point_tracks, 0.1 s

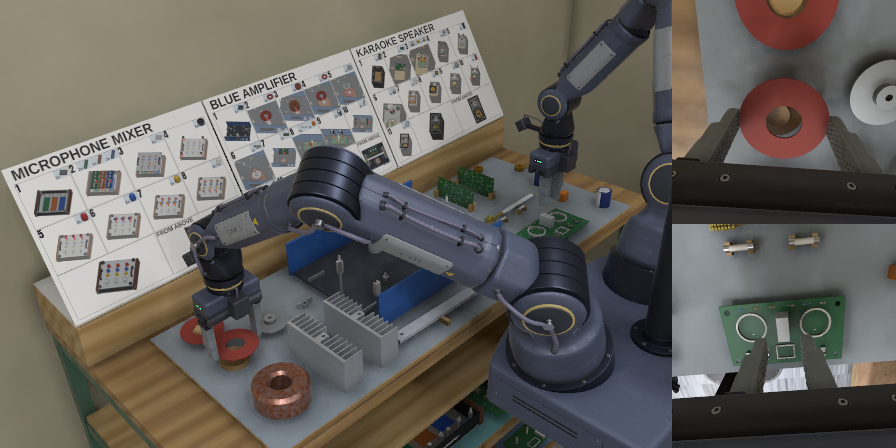R 463 -59 1581, 6 85 52, 74 -39 55, 31. L -180 207 1300, 6 85 52, 74 -39 55, 83. Base. Camera 1730, -6 -85 -51
0: (553.8, 145.3, 1.519)
1: (541.8, 200.0, 1.567)
2: (555.4, 191.5, 1.595)
10: (224.4, 284.8, 1.238)
11: (257.0, 326.1, 1.328)
12: (209.8, 353.4, 1.272)
base: (0.000, 0.000, 0.000)

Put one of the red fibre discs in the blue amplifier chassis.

0: (553.9, 145.3, 1.519)
1: (541.9, 200.0, 1.567)
2: (555.5, 191.5, 1.595)
10: (239.4, 259.3, 1.250)
11: (268.6, 303.2, 1.337)
12: (226.9, 326.7, 1.286)
